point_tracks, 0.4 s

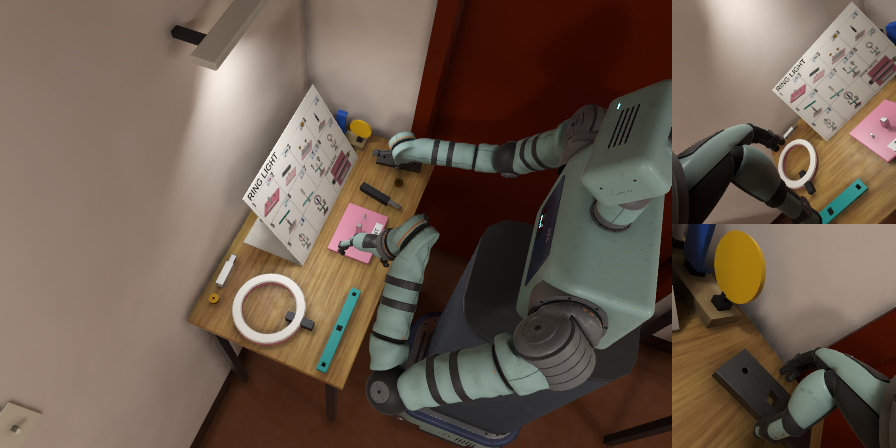R 202 -212 1658, -1 49 87, 26 -84 47, 62, tips 13 2 104, 20 77 105, 5 76 105. L 65 73 1175, -1 49 87, 93 32 -17, 81, tips 13 10 103, 20 -89 104, 5 -89 105. Base. Camera 1364, 1 -49 -87
0: (403.5, 132.1, 1.553)
1: (396.1, 166.4, 1.638)
2: (401.4, 146.3, 1.677)
3: (0.013, 0.002, 0.104)
4: (0.020, 0.077, 0.105)
5: (0.005, 0.076, 0.105)
10: (366.9, 229.7, 1.070)
11: (385.0, 262.8, 1.166)
12: (342.8, 248.2, 1.183)
13: (0.013, 0.010, 0.103)
14: (0.020, -0.089, 0.104)
15: (0.005, -0.089, 0.105)
base: (0.000, 0.000, 0.000)

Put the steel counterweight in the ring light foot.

0: (403.8, 135.8, 1.567)
1: (396.4, 169.6, 1.653)
2: (401.7, 149.6, 1.691)
3: (0.013, 0.003, 0.105)
4: (0.020, 0.077, 0.106)
10: (366.9, 229.6, 1.070)
11: (385.1, 262.8, 1.166)
12: (342.9, 248.1, 1.183)
